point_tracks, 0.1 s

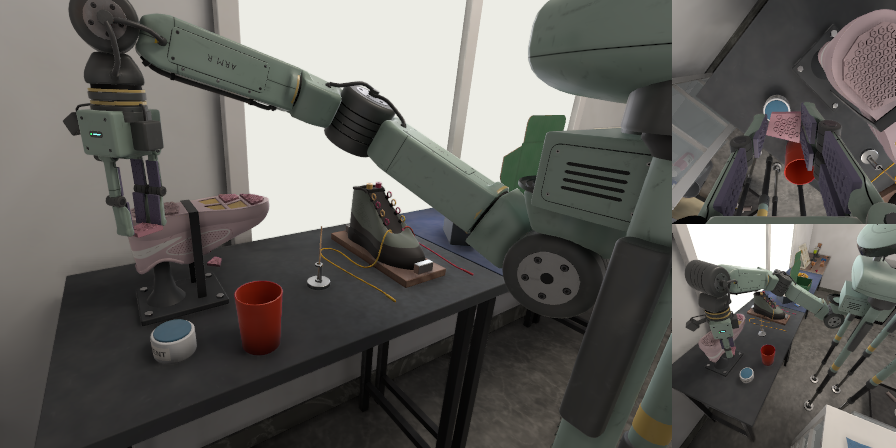R -283 -9 512, -4 93 35, 26 -33 91, 35. Base. Camera 383, 3 -94 -34
0: (122.9, 130.3, 0.469)
1: (121.3, 222.9, 0.487)
2: (150.6, 210.8, 0.537)
base: (0.000, 0.000, 0.000)

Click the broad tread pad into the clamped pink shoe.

0: (137.5, 115.8, 0.487)
1: (141.0, 205.1, 0.508)
2: (159.1, 195.9, 0.551)
